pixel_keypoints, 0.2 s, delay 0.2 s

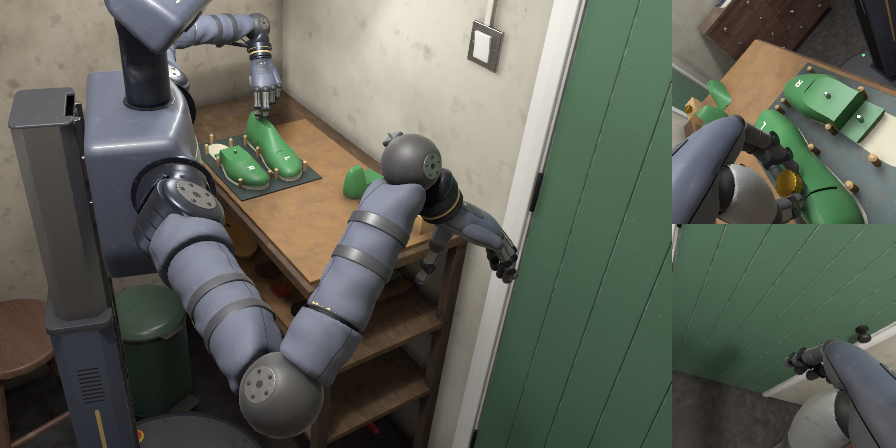R 178 67 982, -5 82 57, 96 -11 25, 96, tips 15 -12 123, 21 106 124, 4 106 125, -13 107 122, -28 104 102. L -202 -299 1841, -4 82 56, -27 -55 79, 18, tips 15 -29 124, 25 -62 125, 6 -63 125, -10 -43 56, -22 -42 51. Base. Camera 925, 5 -82 -57

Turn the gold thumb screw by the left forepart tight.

R636463499 L423268499424327502424338498t500502500i500498500m500498500r500500500l500500500 B500500500
